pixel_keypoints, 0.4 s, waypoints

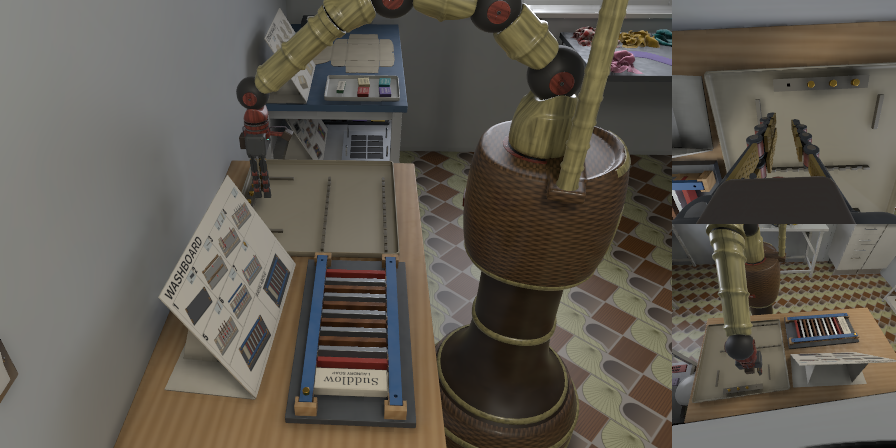R -202 -101 1572, 2 82 58, 5 -58 81, 24. Base. Camera 950, -1 -81 -59

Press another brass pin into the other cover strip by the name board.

R408391544411452543413439542 B500500500
